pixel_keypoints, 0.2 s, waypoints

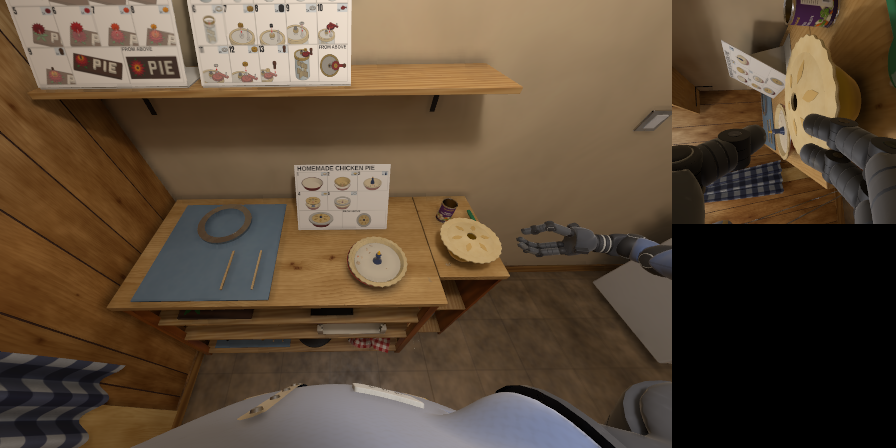R 694 49 830, -90 -8 43, 23 74 63, 32, tips 0 -28 176, 15 27 178, -15 27 178. Base. Head 0 49. Camera 839, -1 -66 -75

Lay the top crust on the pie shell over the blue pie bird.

R732526504691510495685528505t500500500i500500500 B500500500 E500500
